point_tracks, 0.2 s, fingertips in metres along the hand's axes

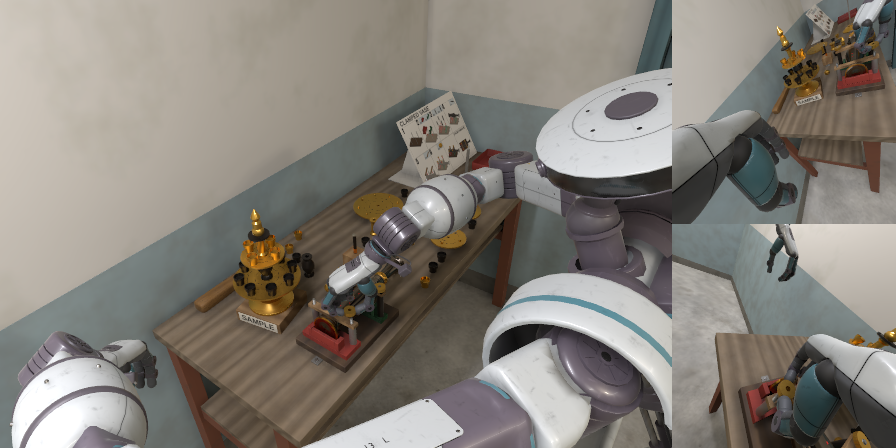R 33 221 1184, 3 83 55, -99 9 -7, 12, tips 24 35 133, 26 80 135, 9 55 79. L -387 337 951, 7 83 55, 1 55 -83, 43, tips 21 -26 153, 30 -89 155, 5 -90 155. Base. Camera 983, -7 -83 -56
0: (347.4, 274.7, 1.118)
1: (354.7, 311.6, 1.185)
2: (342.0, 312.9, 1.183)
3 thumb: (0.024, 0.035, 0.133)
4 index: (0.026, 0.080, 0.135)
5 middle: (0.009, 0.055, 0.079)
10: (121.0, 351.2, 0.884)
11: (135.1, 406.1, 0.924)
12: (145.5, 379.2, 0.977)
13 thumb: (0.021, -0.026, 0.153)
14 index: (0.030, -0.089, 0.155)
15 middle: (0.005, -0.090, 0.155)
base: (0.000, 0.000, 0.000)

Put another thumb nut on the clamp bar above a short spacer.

0: (348.5, 278.0, 1.123)
1: (353.7, 315.0, 1.189)
2: (345.7, 315.9, 1.187)
3 thumb: (0.025, 0.038, 0.131)
4 index: (0.027, 0.073, 0.132)
10: (121.1, 351.1, 0.884)
11: (135.1, 406.2, 0.924)
12: (145.5, 379.1, 0.977)
13 thumb: (0.021, -0.025, 0.153)
15 middle: (0.005, -0.089, 0.155)
